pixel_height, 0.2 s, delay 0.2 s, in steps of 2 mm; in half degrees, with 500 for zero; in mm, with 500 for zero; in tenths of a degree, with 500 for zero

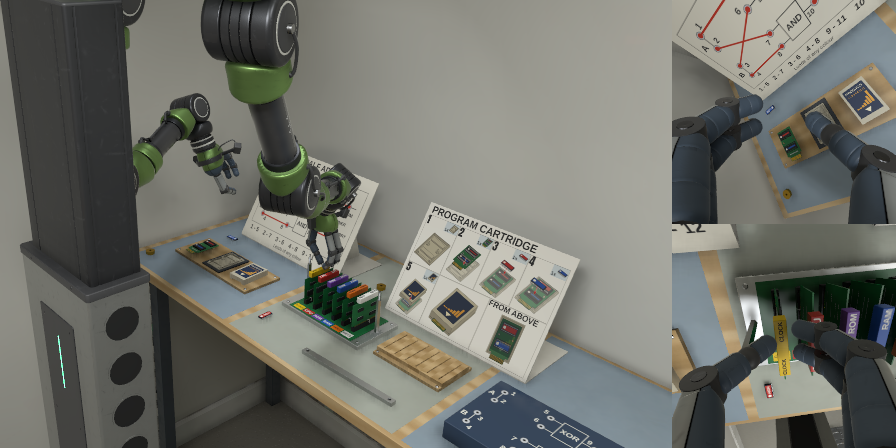R 11 835 1639, 9 100 -5, 70 -10 -70, 13, tips 0 -15 144, 12 15 147, -12 15 146. L -243 681 1775, 36 75 56, 13 55 -82, 37, tips 0 28 146, 12 -26 147, -12 -26 147. Base. Camera 1754, 2 41 91, 100 -5 0

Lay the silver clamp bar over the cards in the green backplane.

R328266467537453492503t500498501i500501500m500502500 L230180537500500500499t500500500i500500500m500500500 B500500500
